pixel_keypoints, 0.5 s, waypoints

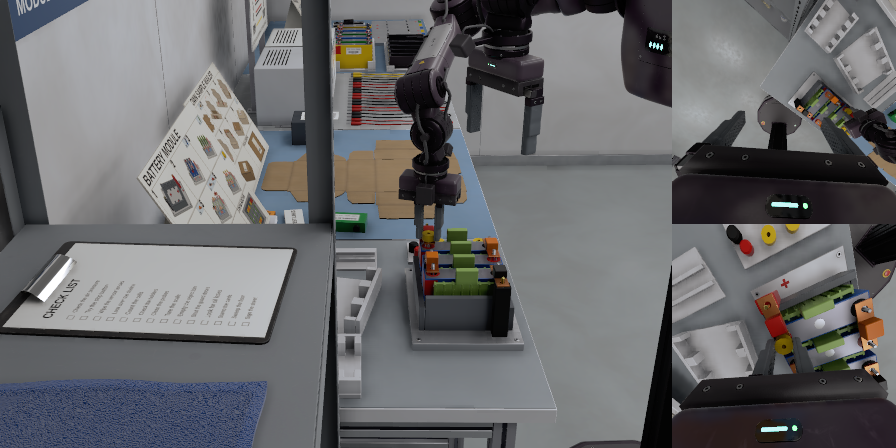R 180 17 1581, 2 91 42, 94 13 -32, 24. L 242 -132 1192, 2 91 42, -51 -35 78, 110. Base. Camera 829, -2 -91 -42

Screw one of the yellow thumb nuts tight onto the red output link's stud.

R594426500577508502607514499 L668244500 B500500500
